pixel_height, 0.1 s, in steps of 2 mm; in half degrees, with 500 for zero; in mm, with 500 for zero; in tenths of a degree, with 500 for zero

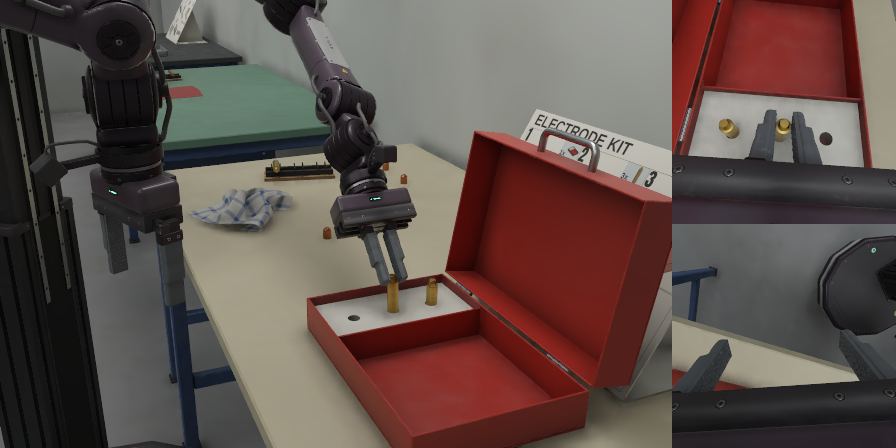R -220 341 739, 0 100 0, -70 0 71, 110. L 72 421 912, 25 70 -67, -94 0 -35, 15. Base. Camera 1333, 0 35 94, 100 1 0

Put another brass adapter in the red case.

R144276496500500500500 L391276454500500500485 B500500500
